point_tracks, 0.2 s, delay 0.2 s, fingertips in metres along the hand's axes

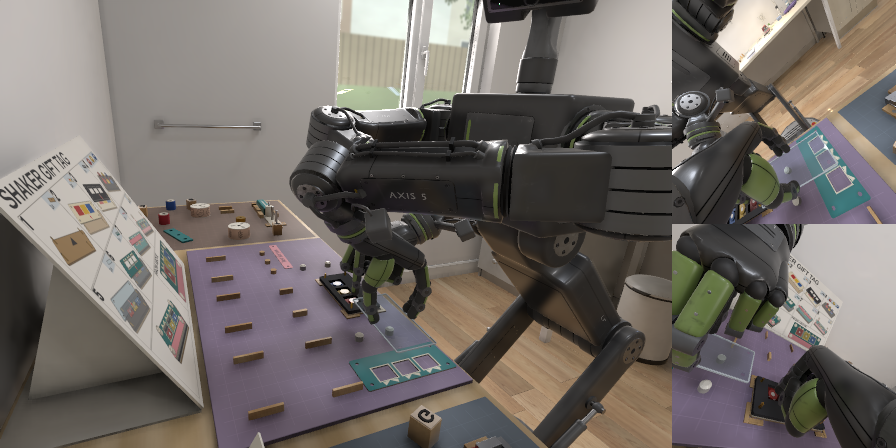R 35 111 671, -40 90 16, -90 -35 -26, 0, tips 21 44 80, 18 48 124, 6 44 74, -10 40 66, -23 38 59. L 79 123 547, -5 94 35, -92 10 -38, 43, tips 15 -19 124, 23 -75 125, 7 -78 125, -10 -43 56, -22 -41 51. Base. Camera 345, 5 -95 -31
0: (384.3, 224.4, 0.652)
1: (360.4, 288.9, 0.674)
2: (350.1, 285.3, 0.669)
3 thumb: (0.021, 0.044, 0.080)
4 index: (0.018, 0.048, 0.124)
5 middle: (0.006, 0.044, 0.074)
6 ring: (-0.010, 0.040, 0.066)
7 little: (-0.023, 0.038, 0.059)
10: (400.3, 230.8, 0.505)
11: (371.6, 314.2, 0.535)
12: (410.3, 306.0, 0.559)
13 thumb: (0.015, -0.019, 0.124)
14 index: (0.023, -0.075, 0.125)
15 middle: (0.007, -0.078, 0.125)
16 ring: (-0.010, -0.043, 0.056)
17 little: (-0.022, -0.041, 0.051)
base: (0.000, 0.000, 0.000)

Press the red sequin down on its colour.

0: (384.0, 225.3, 0.653)
1: (360.1, 289.7, 0.674)
2: (349.8, 286.1, 0.669)
4 index: (0.017, 0.048, 0.124)
5 middle: (0.006, 0.043, 0.075)
10: (400.4, 231.7, 0.505)
11: (376.4, 314.0, 0.538)
12: (406.1, 307.7, 0.556)
13 thumb: (0.016, -0.031, 0.122)
14 index: (0.023, -0.070, 0.124)
15 middle: (0.007, -0.070, 0.123)
17 little: (-0.021, -0.041, 0.051)
